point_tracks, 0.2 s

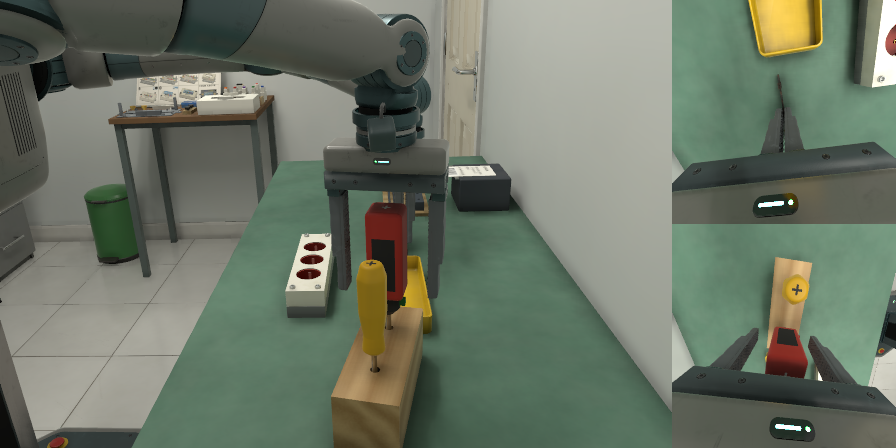R 61 67 655, 5 93 37, -96 -6 27, 94. L 129 21 1052, 4 93 37, -100 2 7, 4. Base. Camera 443, -4 -93 -37
0: (385.8, 182.4, 0.610)
1: (436.0, 284.1, 0.639)
2: (340.6, 275.8, 0.670)
10: (403.6, 172.9, 1.007)
11: (397.2, 234.2, 1.053)
12: (409.9, 233.9, 1.051)
base: (0.000, 0.000, 0.000)

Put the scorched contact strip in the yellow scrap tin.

0: (385.5, 157.7, 0.600)
1: (436.4, 262.1, 0.630)
2: (339.6, 254.6, 0.660)
10: (403.6, 161.3, 0.999)
11: (398.2, 223.5, 1.044)
12: (408.9, 223.3, 1.043)
